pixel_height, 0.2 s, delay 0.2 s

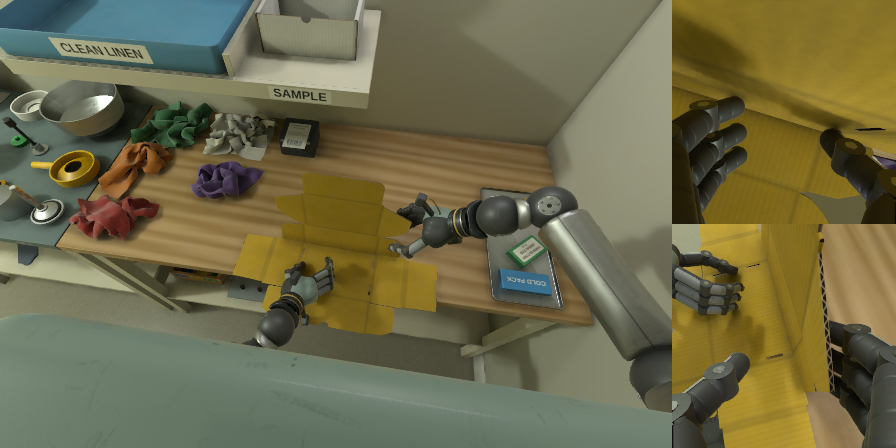R 151 651 363, -64 73 24, 37 1 93, 54, tips 0 -37 145, 23 34 147, 0 35 147, -23 35 147. L -60 788 337, 28 52 81, -96 23 19, 58, tips 0 38 145, 23 -39 146, 0 -38 147, -23 -38 147. Base. Head 8 59. Camera 815, 0 86 52, 100 0 0

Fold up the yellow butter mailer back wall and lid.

R400259145527466473501t500500500i500498500m500500500r500500500 L313268019498500499508t500509500i500500500m500499500r500499500 B500500500
